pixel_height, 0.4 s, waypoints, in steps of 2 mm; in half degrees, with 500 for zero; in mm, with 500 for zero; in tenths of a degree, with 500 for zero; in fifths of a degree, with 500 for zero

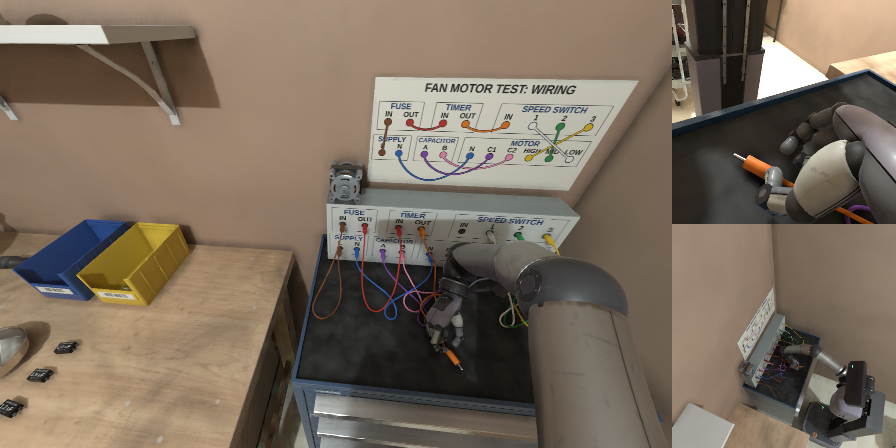R 244 549 266, 23 82 -52, -91 0 -41, 8, tips 14 25 91, 15 54 91, 5 36 63, -9 34 55. Base. Head 6 38. Camera 1530, 0 61 79, 100 0 0

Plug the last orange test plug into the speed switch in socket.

R450358479500500500501t500500500i500500500m500500500r500499500 B500500500 E500500
